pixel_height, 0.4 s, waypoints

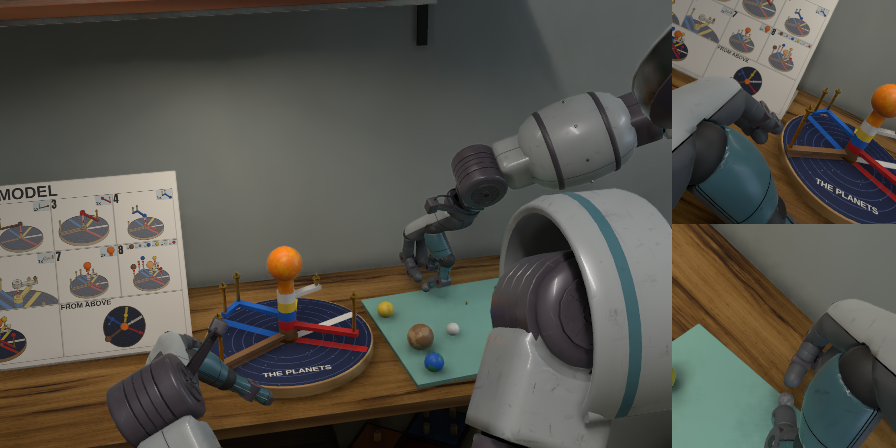R 155 734 1378, 0 99 -16, -51 14 85, 10, tips 25 37 134, 26 80 136, 9 55 93. L -164 654 978, 52 61 60, 72 5 -69, 119, tips 21 14 152, 30 -130 154, 6 -130 155. Base. Camera 757, -1 40 92, 100 2 0

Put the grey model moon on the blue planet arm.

R426287015473545519499t500500500i500500500m500499500 L226372103t500500500i500500500m500500500 B500500500
